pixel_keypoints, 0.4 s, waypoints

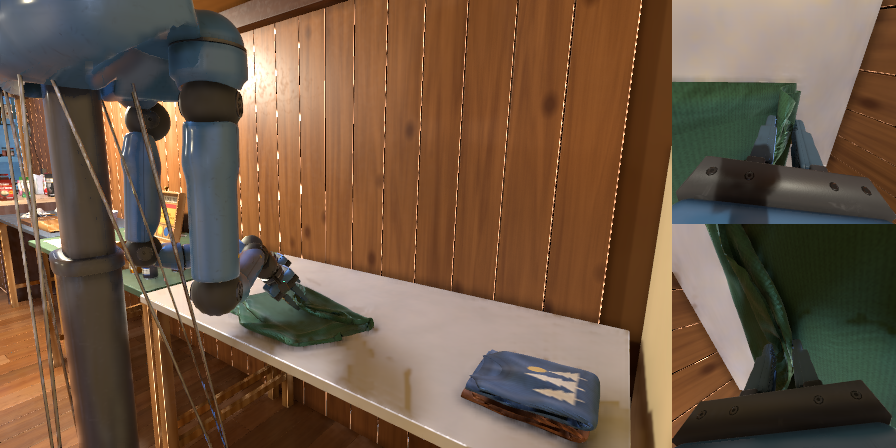R -116 245 1180, 52 69 50, -62 71 -33, 25. L -155 217 1361, 56 64 53, 58 -76 29, 25. Base. Camera 482, 0 -98 -17

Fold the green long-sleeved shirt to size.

R432575483459604484450620483 L427555484453580484444595483 B500500500
